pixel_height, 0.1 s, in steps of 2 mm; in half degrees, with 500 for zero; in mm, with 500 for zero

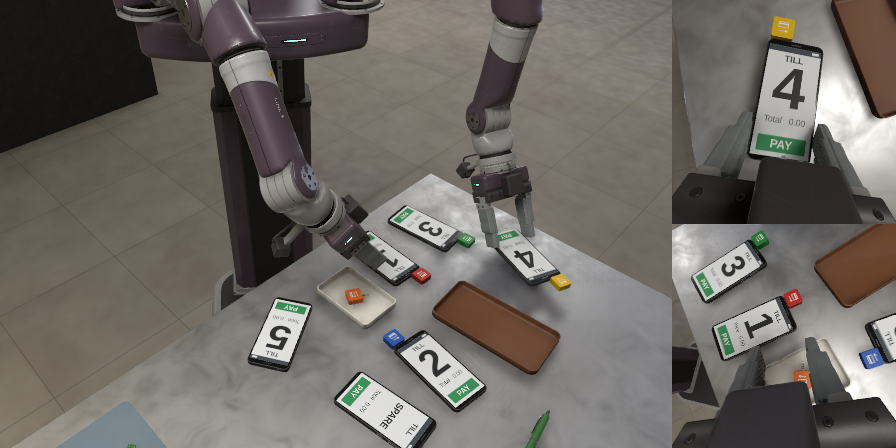R 61 647 699, 54 79 28, 45 1 -89, 46. L 331 699 798, 23 82 -53, -92 0 -38, 67. Camera 1592, 1 65 76, 100 -1 0

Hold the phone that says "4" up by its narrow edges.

R371242476500492500500 L504220461499513500488
